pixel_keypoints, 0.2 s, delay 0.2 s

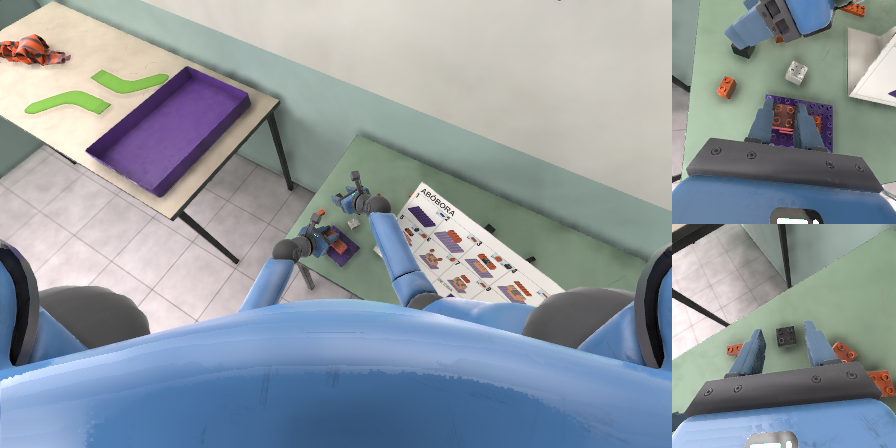R 20 -103 957, -44 -27 86, 81 -54 24, 55. L -17 32 901, 51 -20 84, 72 63 -29, 30. Base. Camera 891, 0 -41 -91

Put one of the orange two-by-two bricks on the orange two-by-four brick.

R522465500 L473528509496517513492512504
